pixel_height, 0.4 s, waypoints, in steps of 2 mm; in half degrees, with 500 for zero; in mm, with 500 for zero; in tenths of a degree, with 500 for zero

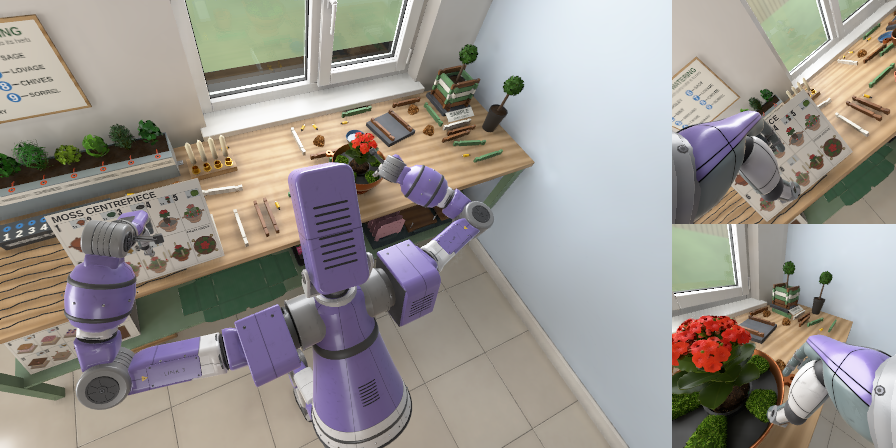R 260 971 863, -29 90 33, 74 0 67, 33, tips 15 14 124, 15 79 125, 7 44 75, -10 40 66. L -403 813 436, 0 100 0, 29 0 -96, 33, tips 15 -14 124, 15 -80 125, 7 -44 74, -10 -40 66. Base. Camera 1947, 8 84 53, 100 -9 0

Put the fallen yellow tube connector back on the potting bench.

R390159488490457478501t500501500i500500500m500500499r500500500 L150240567500500500501t500500500i500500500m500500499r500500500 B500500500
